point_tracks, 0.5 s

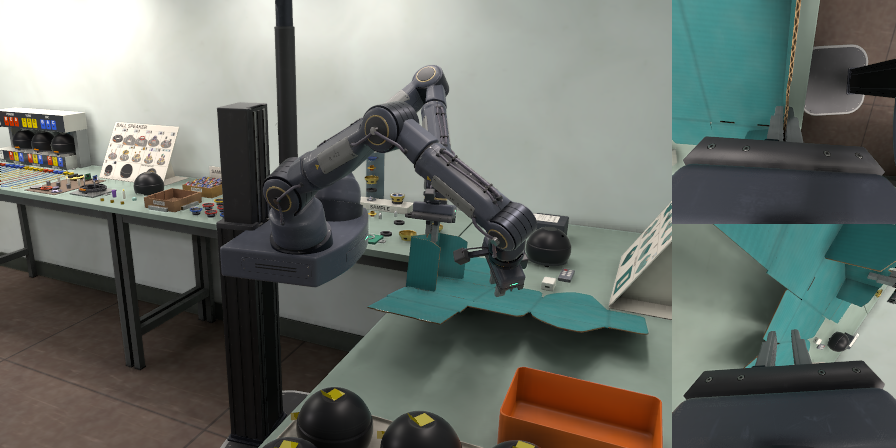R 341 130 1267, 11 56 82, -19 -80 57, 20. L 257 64 1639, -10 99 7, -90 -12 42, 2. Base. Camera 1475, -1 -95 -30
0: (503.5, 255.1, 1.169)
1: (499.9, 292.7, 1.256)
2: (493.2, 276.3, 1.279)
10: (434.2, 202.6, 1.631)
11: (425.2, 245.7, 1.644)
12: (433.2, 246.9, 1.634)
base: (0.000, 0.000, 0.000)

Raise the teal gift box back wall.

0: (510.4, 269.4, 1.159)
1: (502.4, 302.0, 1.253)
2: (502.9, 284.1, 1.272)
10: (434.3, 202.5, 1.632)
11: (425.5, 245.6, 1.643)
12: (432.7, 246.7, 1.635)
